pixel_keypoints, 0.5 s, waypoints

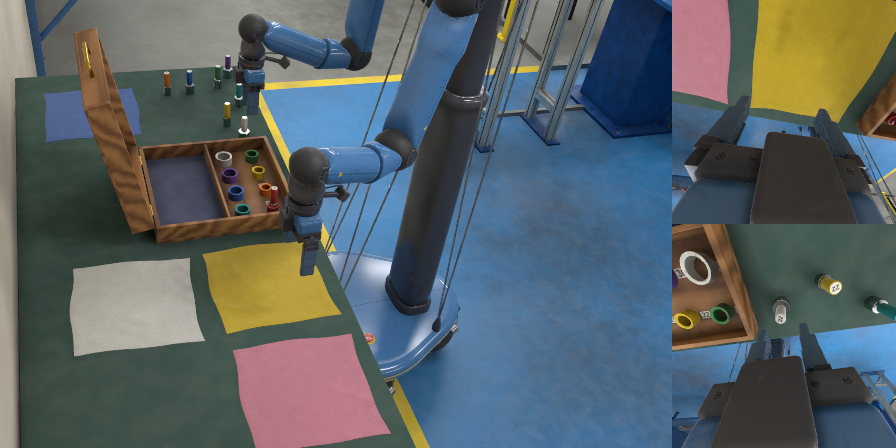R -235 -323 1992, -11 77 63, -34 -63 70, 43. L -77 61 1526, -11 76 64, -34 -63 69, 94. Base. Camera 1162, 11 -76 -64

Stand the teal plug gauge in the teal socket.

R407233545409299544404283543 L467476500 B500500500
